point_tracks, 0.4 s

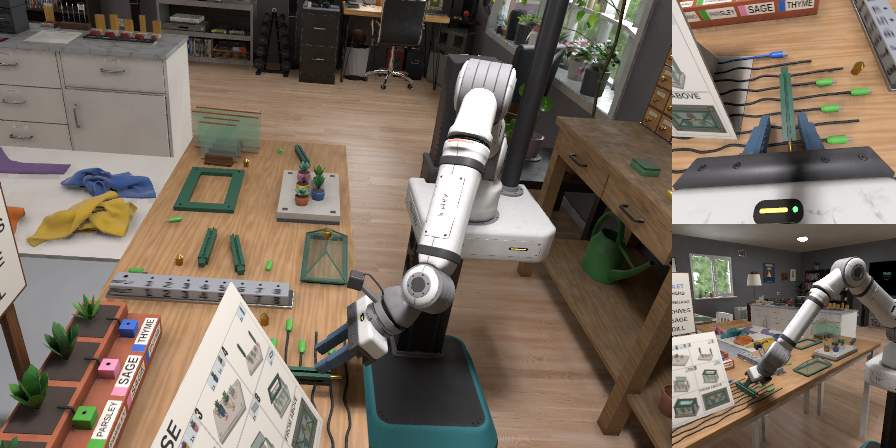R -22 231 933, -76 56 32, -1 -50 87, 36. Base. Camera 733, 8 -86 -50
0: (376.7, 320.7, 0.895)
1: (322.2, 367.5, 0.908)
2: (322.7, 344.4, 0.957)
base: (0.000, 0.000, 0.000)

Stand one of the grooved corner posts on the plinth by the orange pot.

0: (375.1, 322.2, 0.900)
1: (321.0, 368.9, 0.913)
2: (321.4, 345.8, 0.962)
